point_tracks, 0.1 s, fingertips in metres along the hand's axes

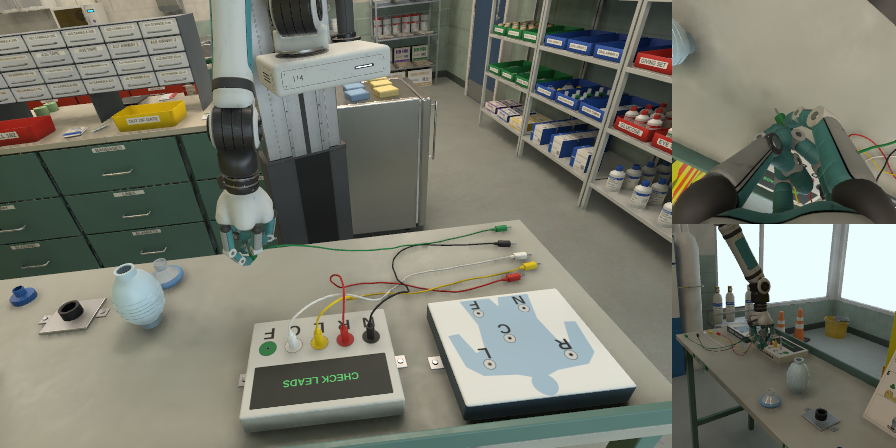R -165 61 707, -4 84 55, 95 21 -25, 22, tips 0 32 90, 12 -2 144, -3 -10 125, 8 -13 107, -11 1 143. Base. Camera 1381, -10 -83 -54
0: (243.2, 200.9, 0.641)
1: (239.8, 252.3, 0.712)
2: (259.3, 257.3, 0.701)
3 thumb: (0.000, 0.032, 0.090)
4 index: (0.012, -0.002, 0.144)
5 middle: (-0.003, -0.010, 0.125)
6 ring: (0.008, -0.013, 0.107)
7 little: (-0.011, 0.001, 0.143)
base: (0.000, 0.000, 0.000)

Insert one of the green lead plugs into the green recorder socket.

0: (232.4, 203.6, 0.605)
1: (238.2, 260.3, 0.674)
2: (260.3, 264.2, 0.655)
3 thumb: (0.000, 0.028, 0.100)
4 index: (-0.003, -0.001, 0.135)
5 middle: (-0.011, -0.015, 0.113)
6 ring: (0.012, -0.017, 0.093)
7 little: (0.005, 0.002, 0.133)
